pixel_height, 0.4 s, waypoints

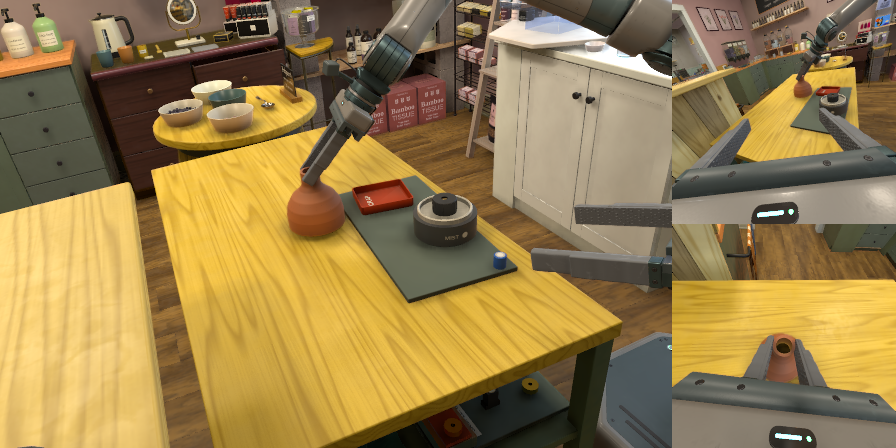R -105 446 965, -65 75 -9, -14 0 99, 38. L 235 369 546, -76 23 61, 64 9 76, 128. Camera 568, -6 51 86, 99 12 0

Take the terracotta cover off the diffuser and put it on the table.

R310178110500500500490 L566234199500500500500
